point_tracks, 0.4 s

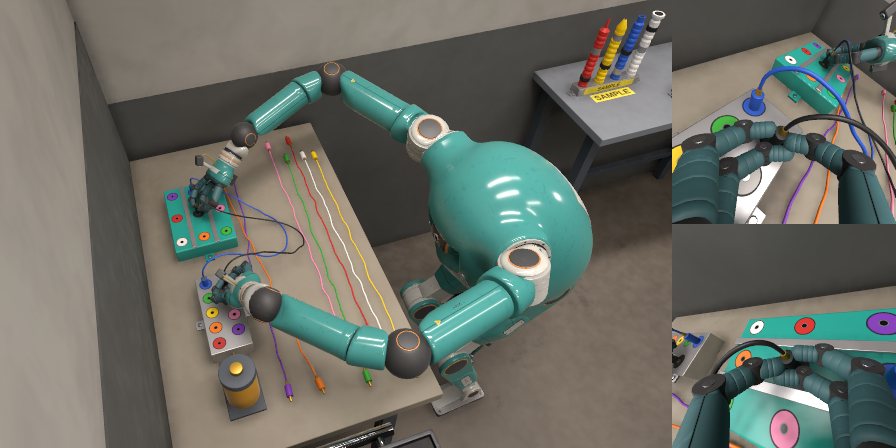R -368 -37 1475, -53 85 0, -56 -35 75, 0, tips 0 -7 129, 12 15 132, -12 -3 127. L -262 133 1331, -51 -14 85, 58 -78 23, 0, tips 0 8 129, 12 -15 131, -12 3 128. Base. Camera 1162, 0 -65 -76
0: (220.7, 171.1, 1.474)
1: (198.4, 210.5, 1.467)
2: (195.6, 208.1, 1.482)
3: (0.000, -0.007, 0.129)
4: (0.012, 0.015, 0.132)
5: (-0.012, -0.003, 0.127)
10: (244.7, 290.3, 1.229)
11: (228.8, 275.0, 1.333)
12: (223.6, 281.6, 1.328)
13: (0.000, 0.008, 0.129)
14: (0.012, -0.015, 0.131)
15: (-0.012, 0.003, 0.128)
base: (0.000, 0.000, 0.000)

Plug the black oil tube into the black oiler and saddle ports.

0: (220.3, 173.6, 1.482)
1: (199.1, 213.3, 1.477)
2: (196.3, 210.8, 1.492)
3: (0.000, 0.013, 0.111)
4: (0.012, -0.011, 0.117)
5: (-0.012, -0.014, 0.118)
10: (243.7, 293.1, 1.236)
11: (229.1, 277.8, 1.341)
12: (223.9, 284.5, 1.337)
13: (0.000, -0.010, 0.119)
14: (0.012, 0.013, 0.106)
15: (-0.012, 0.014, 0.118)
